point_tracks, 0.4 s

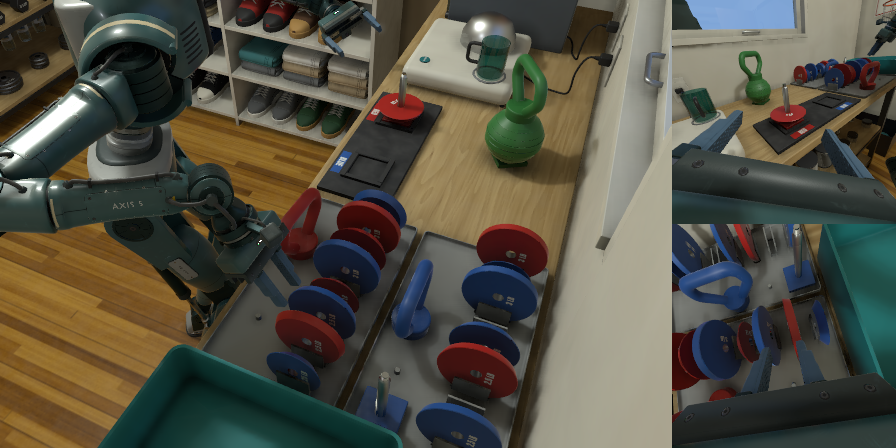R -80 104 891, 47 73 50, -44 68 -58, 34. L 61 -488 1483, 51 69 -52, -82 57 -6, 110. Base. Camera 1712, 0 -69 -72
0: (243.6, 233.7, 0.832)
1: (293.1, 275.8, 0.907)
2: (276.2, 301.1, 0.875)
10: (334.9, 16.2, 1.546)
11: (337.8, 52.0, 1.479)
12: (378.0, 25.1, 1.487)
base: (0.000, 0.000, 0.000)

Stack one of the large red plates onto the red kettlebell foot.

0: (235.2, 246.0, 0.829)
1: (285.7, 288.3, 0.902)
2: (269.5, 313.9, 0.869)
10: (335.0, 16.6, 1.546)
11: (337.8, 52.4, 1.480)
12: (378.1, 25.5, 1.488)
